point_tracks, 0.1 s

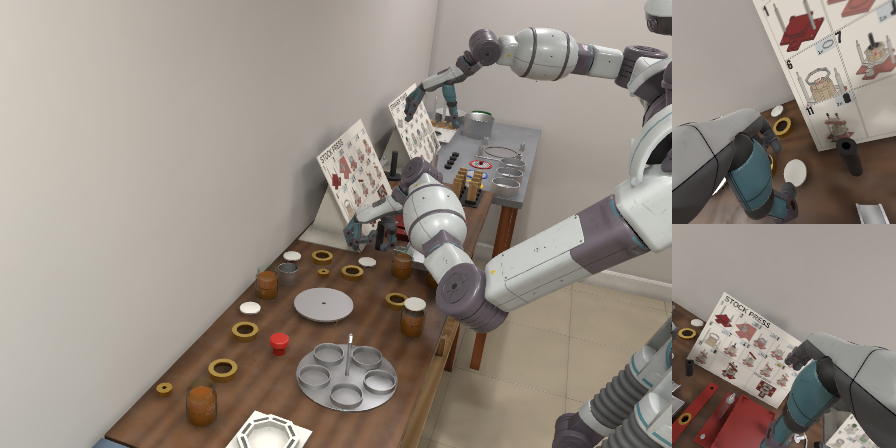R 287 -312 1902, -7 90 44, -94 -20 27, 119, tips 21 -14 152, 30 130 154, 6 130 155. L 92 67 1740, -5 90 42, 100 3 5, 35, tips 23 -20 140, 23 -97 142, 8 -54 93. Base. Camera 862, 7 -90 -43
0: (436.8, 78.2, 1.849)
1: (454.4, 122.0, 1.883)
2: (408.7, 114.7, 1.921)
3: (0.021, -0.014, 0.152)
4: (0.030, 0.130, 0.154)
5: (0.006, 0.130, 0.155)
10: (372.1, 207.4, 1.690)
11: (378.8, 248.0, 1.742)
12: (358.6, 247.3, 1.739)
13: (0.023, -0.020, 0.140)
14: (0.023, -0.097, 0.142)
15: (0.008, -0.054, 0.093)
base: (0.000, 0.000, 0.000)

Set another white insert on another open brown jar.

0: (437.2, 77.8, 1.848)
1: (454.8, 121.6, 1.881)
2: (409.0, 114.2, 1.919)
10: (371.0, 213.3, 1.697)
11: (377.3, 253.3, 1.750)
12: (357.1, 252.7, 1.746)
